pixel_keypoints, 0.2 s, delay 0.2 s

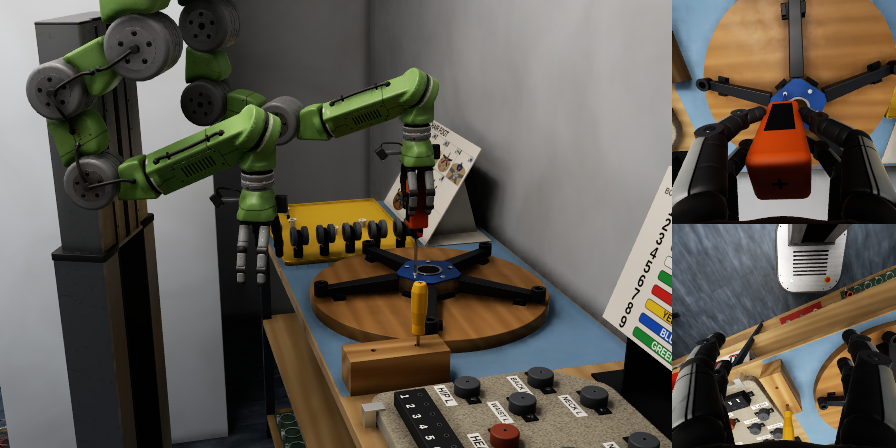R -139 75 1555, 1 95 32, 15 -32 94, 126, tips 18 -74 147, 18 74 147, -18 74 147, -18 -74 147. L 177 -39 1825, 3 95 30, -11 -29 95, 34, tips 20 22 145, 18 -27 146, -18 -24 146, -18 25 146. Base. Camera 782, -1 -95 -32

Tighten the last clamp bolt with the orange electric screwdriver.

R422466500415580500434538500 L578400502577476498580484506t499472488i500544478m500540479r500458479 B500500500
